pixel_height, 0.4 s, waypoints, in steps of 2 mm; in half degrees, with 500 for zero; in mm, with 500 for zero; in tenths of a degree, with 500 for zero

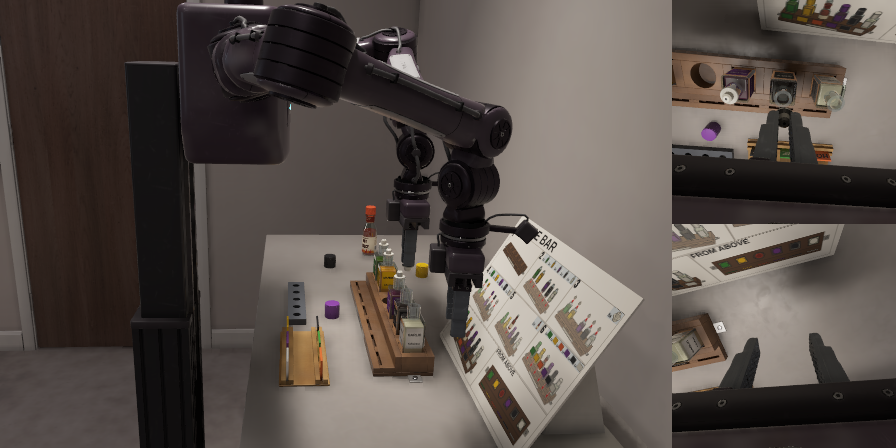R 188 375 811, 0 100 0, -7 0 -100, 50. L 148 371 1075, 0 100 0, 8 0 -100, 10. Base. Camera 1432, 1 27 96, 100 -3 0

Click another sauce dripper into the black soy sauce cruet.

R455319529500500500500 L407266521500500500490 B500500500
